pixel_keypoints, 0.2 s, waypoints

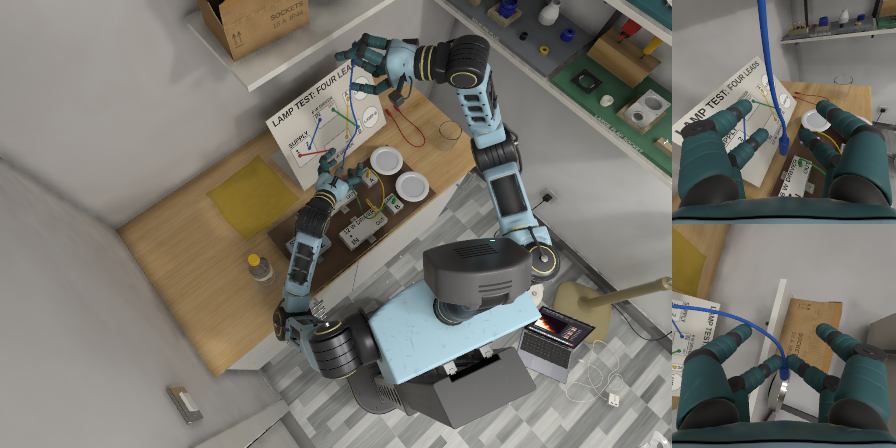R 31 -315 767, -89 -16 42, -35 -36 -87, 66, tips 19 -41 131, 19 41 131, -19 9 127, -19 -9 126. L 21 -165 1065, 34 -73 59, 88 46 6, 66, tips 19 41 131, 19 -41 131, -19 -26 131, -19 25 131. Base. Camera 1260, 0 -35 -94

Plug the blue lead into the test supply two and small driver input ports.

R573260501521284504508235497t500500499i500500500m500487492r500513493 L491452503520419503493397503t500500500i500500500m500500500r500500500 B500500500
